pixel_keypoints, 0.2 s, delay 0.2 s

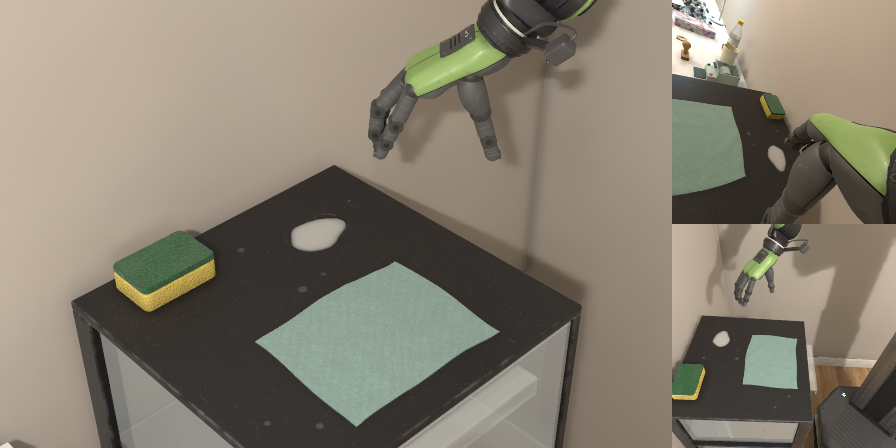R 106 -80 1181, -1 79 62, -100 -5 4, 96, tips 15 -12 123, 21 106 124, 4 106 125, -13 107 122. Camera 768, -2 -81 -58

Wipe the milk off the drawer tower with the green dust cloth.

R601286483636428497530392501
